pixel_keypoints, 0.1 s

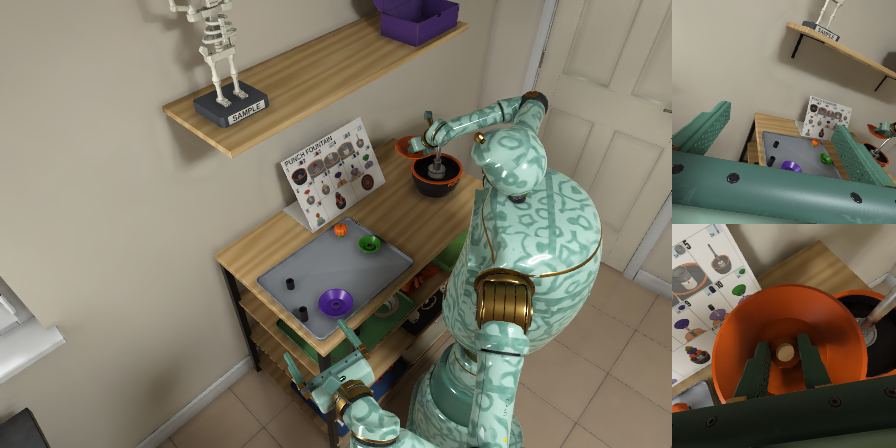R 293 -281 1729, -24 8 97, 92 -31 25, 30. L -38 229 901, -48 -54 69, 85 -49 21, 110. Base. Camera 1289, -4 -72 -70

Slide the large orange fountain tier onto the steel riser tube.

R600357504583371506592368503 L511748500
